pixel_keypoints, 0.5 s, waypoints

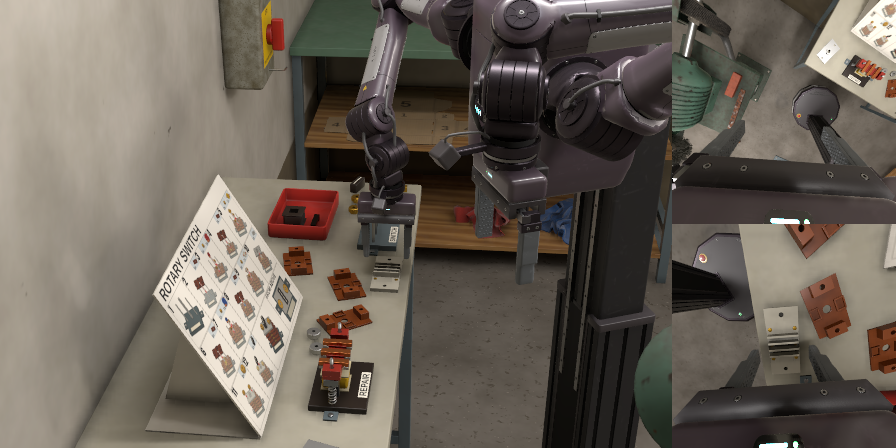R 102 54 2029, 2 88 47, -99 -4 12, 69. L 206 32 1246, 2 88 47, -27 -45 85, 110. Base. Camera 1068, -2 -88 -47

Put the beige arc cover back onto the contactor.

R550489512571569511528565512 L670406499643502500687577500 B500500500
